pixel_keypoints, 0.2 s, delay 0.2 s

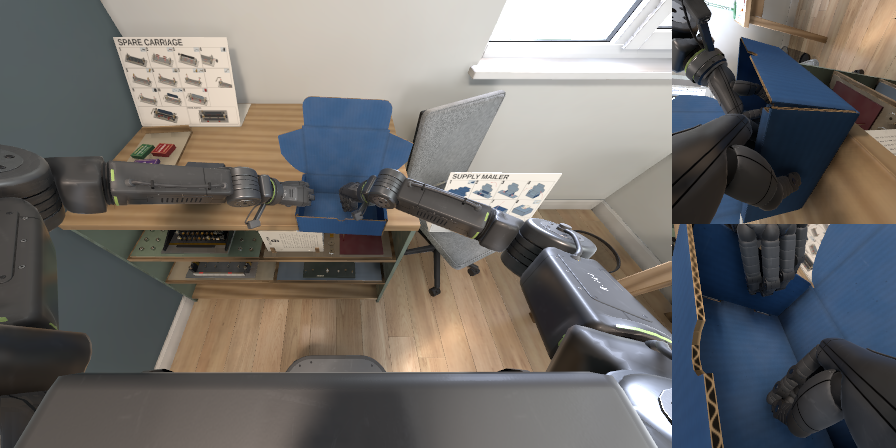R 33 -48 676, -6 51 86, -63 -69 36, 0, tips 11 35 101, 19 39 104, 3 40 104, -11 42 102, -23 44 92. L -103 -64 646, -2 -1 100, -100 -1 -2, 4, tips 16 -35 102, 17 -51 104, 4 -52 104, -10 -54 101, -23 -53 92. Base. Head 0 54. Camera 1339, 0 -58 -81

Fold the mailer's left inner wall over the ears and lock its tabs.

R515439512513482507508474512t501502499i500501500m500501501r500500500l500500500 L458464518462468515468468515t501470480i500517493m500511496r500503499l501504499 B500500500 E500499
